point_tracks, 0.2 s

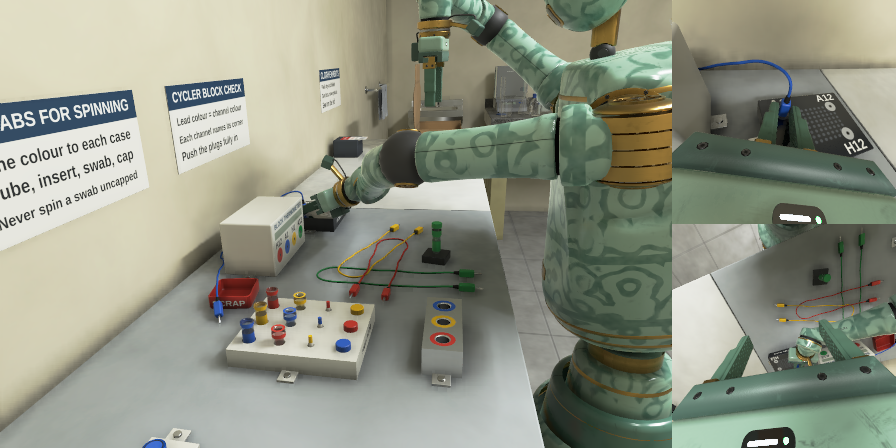R 207 -266 1013, 5 95 32, -32 32 -89, 93. L -71 -40 1200, -71 24 67, 60 -29 74, 16. Base. Camera 397, -5 -95 -32
0: (433.4, 36.9, 0.975)
1: (436.1, 95.3, 1.063)
2: (428.6, 99.8, 0.963)
10: (341.0, 193.7, 1.120)
11: (311.5, 205.3, 1.214)
12: (302.1, 209.1, 1.187)
base: (0.000, 0.000, 0.000)

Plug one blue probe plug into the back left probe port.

0: (433.6, 36.6, 0.974)
1: (435.1, 95.8, 1.045)
2: (430.2, 98.7, 0.980)
10: (341.1, 193.5, 1.119)
11: (312.6, 204.6, 1.216)
12: (301.0, 209.3, 1.182)
